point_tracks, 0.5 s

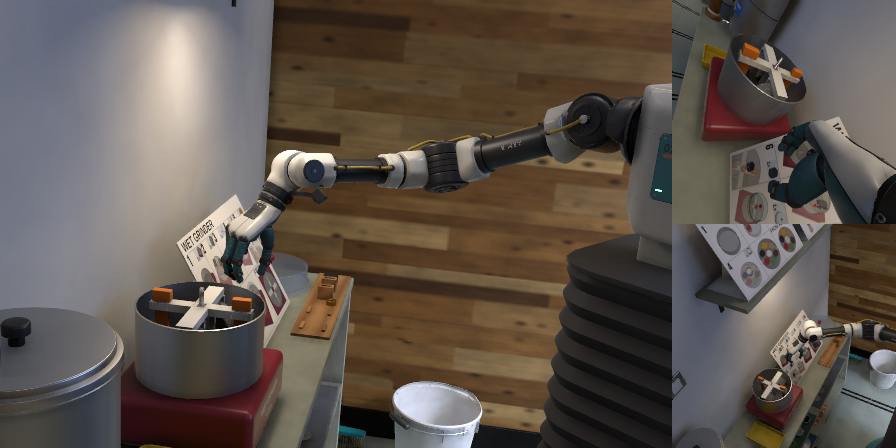R -170 94 1444, -11 95 30, -70 14 -70, 44, tips 15 17 124, 24 76 125, 7 77 125, -10 40 66, -22 39 60. Base. Camera 692, 8 -96 -27
0: (252.9, 212.9, 1.407)
1: (260.9, 268.1, 1.466)
2: (235.2, 274.1, 1.421)
3: (0.015, 0.017, 0.124)
4: (0.024, 0.076, 0.125)
5: (0.007, 0.077, 0.125)
6: (-0.010, 0.040, 0.066)
7: (-0.022, 0.039, 0.060)
base: (0.000, 0.000, 0.000)

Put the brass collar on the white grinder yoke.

0: (274.0, 247.1, 1.473)
1: (282.0, 299.4, 1.528)
2: (258.5, 306.4, 1.482)
6: (-0.010, 0.041, 0.066)
7: (-0.021, 0.039, 0.060)
